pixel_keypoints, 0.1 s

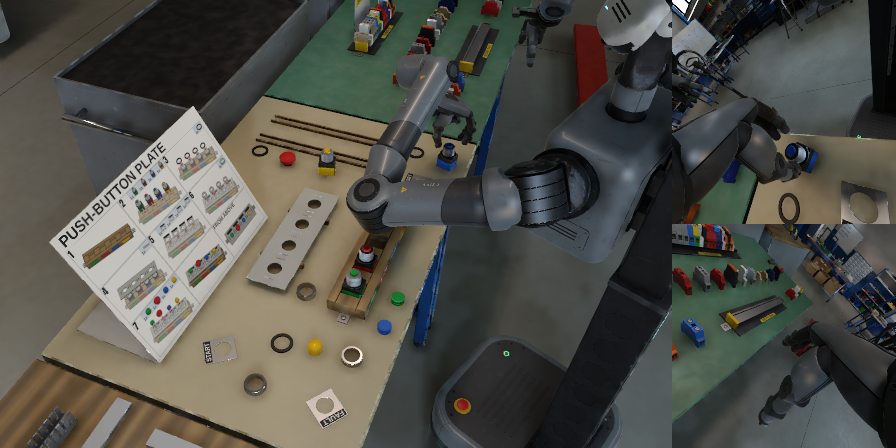R 511 -461 1651, 0 71 71, 12 -70 70, 96, tips 17 -13 122, 29 106 123, 6 107 125, -18 107 121. L 278 -203 1495, 0 71 71, -95 21 -21, 48, tips 17 -14 124, 26 -79 125, 6 -79 125, -13 -40 66. Base. Camera 991, 0 -71 -71

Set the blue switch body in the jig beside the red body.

R700176500 L621313503600380502627372503t500501500i500500500m500500500r500500500
